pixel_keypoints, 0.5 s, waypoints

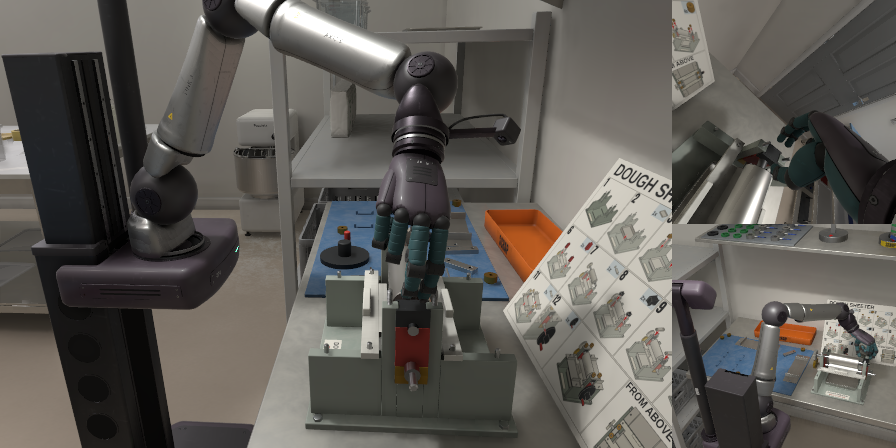R 87 62 560, -14 94 30, -5 29 -96, 34, tips 15 22 124, 24 71 125, 6 72 125, -10 40 66, -21 39 60. Base. Camera 439, -2 -94 -34

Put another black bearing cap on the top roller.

R596356817570473764596483791t500500500i500500500m500500500r500500500l500500500 B500500500
